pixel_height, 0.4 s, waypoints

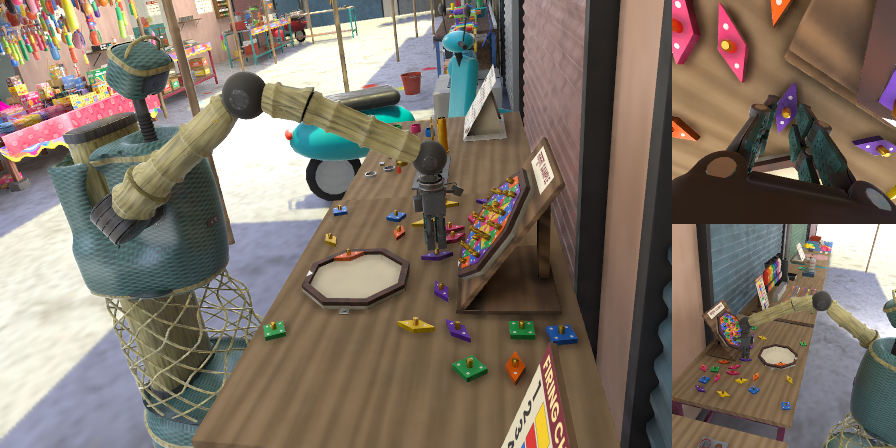R 169 653 1254, -1 100 1, -1 1 -100, 26. Base. Camera 707, -6 41 91, 99 15 0

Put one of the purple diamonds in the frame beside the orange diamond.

R435245036 B500500500
